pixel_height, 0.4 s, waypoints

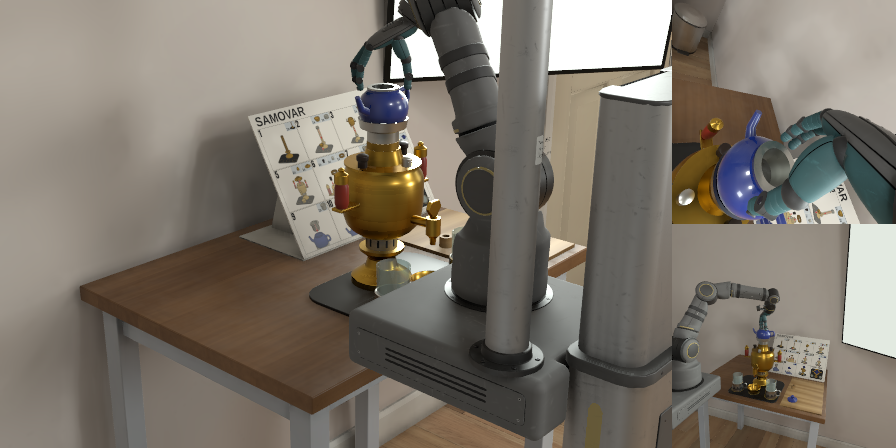R 80 357 1657, 1 100 2, -100 1 4, 68, tips 13 -1 104, 17 80 105, 3 80 105. Base. Camera 730, 0 35 94, 100 1 0

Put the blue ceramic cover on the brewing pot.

R407055418500518500475t500514500i500487500m500487500 B500500500
